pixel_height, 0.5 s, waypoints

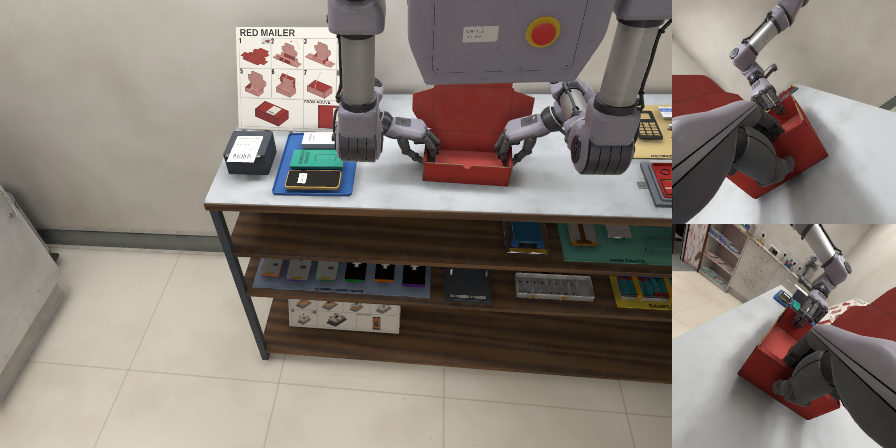R 371 944 1125, -20 98 4, -97 -20 16, 3, tips 15 37 124, 21 55 125, 5 55 124, -12 43 55, -28 40 51. L 155 945 1159, 41 91 -7, -90 42 15, 14, tips 15 -37 122, 22 -66 126, 5 -67 125, -12 -42 57, -28 -40 52. Base. Camera 987, -6 71 70, 100 9 0

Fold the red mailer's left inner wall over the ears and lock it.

R508161040500500500497t508537481i498476487m500482488r500499501l500500500 L428158041505500525493t500506502i500501499m500499500r500502509l501502508 B500500500
